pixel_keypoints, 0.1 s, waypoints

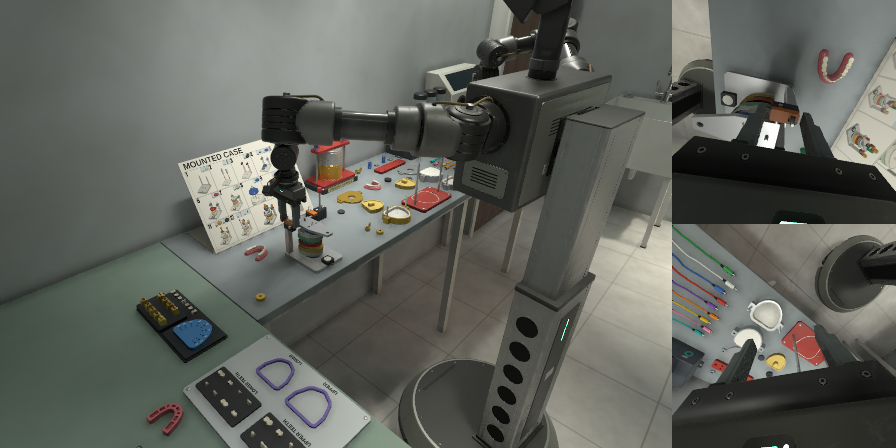R 529 -349 1623, 0 87 50, 12 49 -86, 81. L -138 -10 1276, 1 87 50, -71 -35 62, 48. Base. Camera 755, 0 -87 -50

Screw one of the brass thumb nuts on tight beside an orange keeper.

R643314500632356500643368500 L451434495446483495461494495 B500500500
